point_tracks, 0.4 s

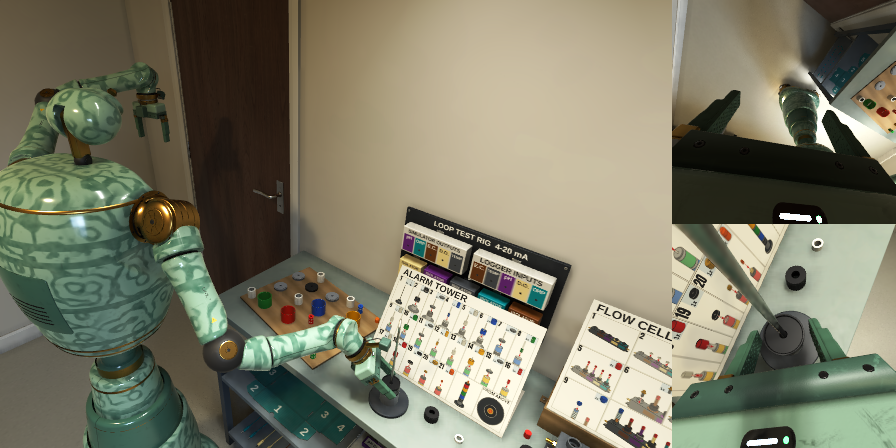R 145 425 1082, 63 72 28, -13 45 -88, 64. L -668 -322 1487, -5 88 47, 91 23 -34, 110. Base. Camera 943, 4 -88 -46
0: (361.6, 353.8, 1.049)
1: (389.4, 370.1, 1.119)
2: (389.1, 395.2, 1.046)
10: (147.3, 101.6, 1.431)
11: (166.6, 137.8, 1.465)
12: (139.5, 132.4, 1.509)
base: (0.000, 0.000, 0.000)

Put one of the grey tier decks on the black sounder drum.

0: (343.1, 343.0, 1.049)
1: (371.7, 360.4, 1.119)
2: (370.0, 384.7, 1.045)
10: (147.2, 101.6, 1.431)
11: (166.5, 137.8, 1.465)
12: (139.5, 132.4, 1.509)
